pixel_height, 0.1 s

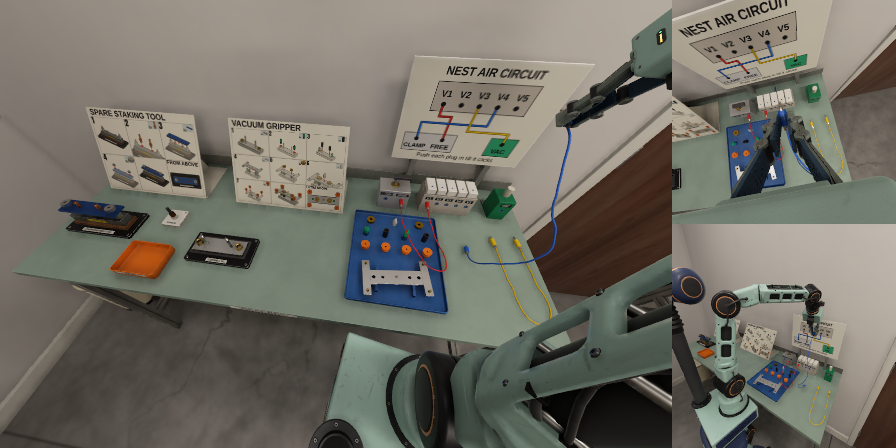R 447 209 416, 4 86 50, 99 1 -10, 13. Base. Camera 650, 0 79 61, 100 0 0

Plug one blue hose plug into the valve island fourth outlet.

R559140392491504501488
